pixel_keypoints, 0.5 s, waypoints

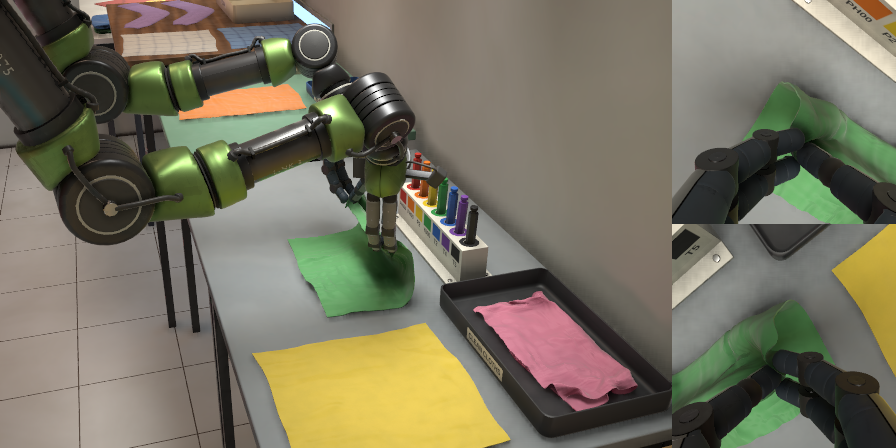R 71 26 1124, 1 89 46, -23 45 -86, 0, tips 0 -11 146, 12 1 146, -12 0 147. L 17 -53 1284, 0 89 46, 72 32 -61, 0, tips 0 18 143, 12 5 144, -12 5 144. Base. Camera 634, 0 -89 -46

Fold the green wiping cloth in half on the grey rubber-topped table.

R525442502525547503522559500t500515493i500489495m500490495 L488374502493477501485471501t500493498i500504498m500505498 B500500500
